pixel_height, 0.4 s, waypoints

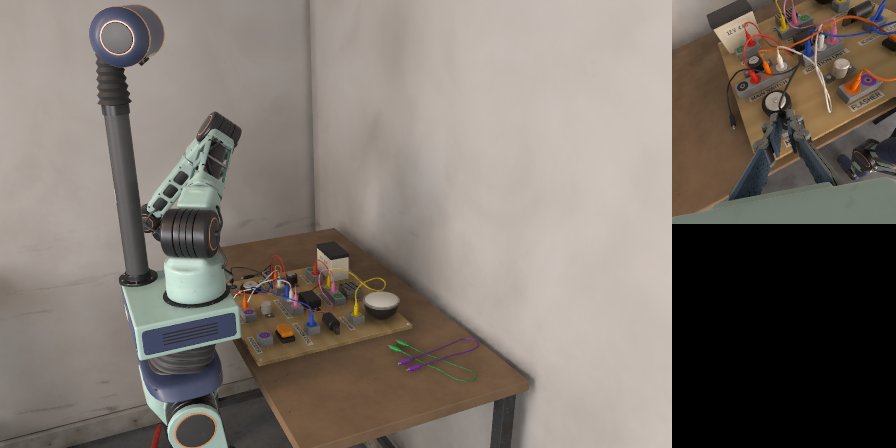R -341 795 1720, 72 69 11, 16 -1 -99, 11. Base. Camera 873, 0 35 94, 100 1 0

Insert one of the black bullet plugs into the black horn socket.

R225278064500500500489 B500500500
